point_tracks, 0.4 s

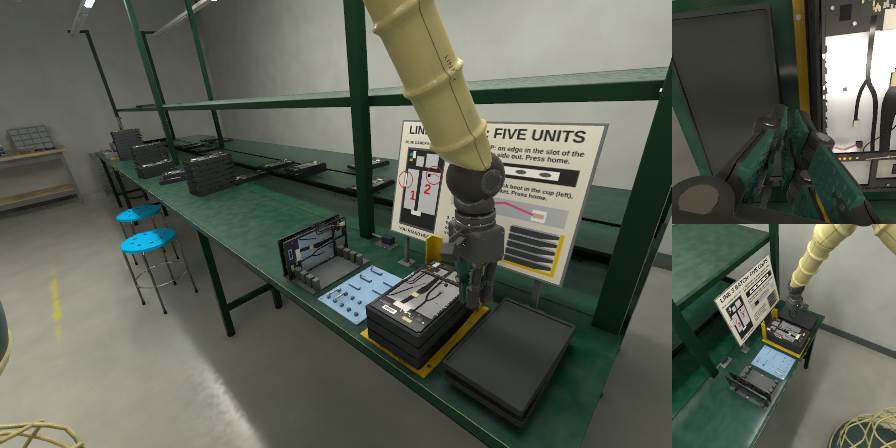R 264 132 596, 18 90 39, -32 -32 89, 8. Camera 503, -9 -91 -41
0: (474.1, 236.5, 0.549)
1: (480.0, 296.6, 0.583)
2: (469.5, 288.9, 0.608)

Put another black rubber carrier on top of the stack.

0: (500.7, 243.3, 0.521)
1: (497.0, 310.2, 0.547)
2: (496.9, 301.1, 0.571)
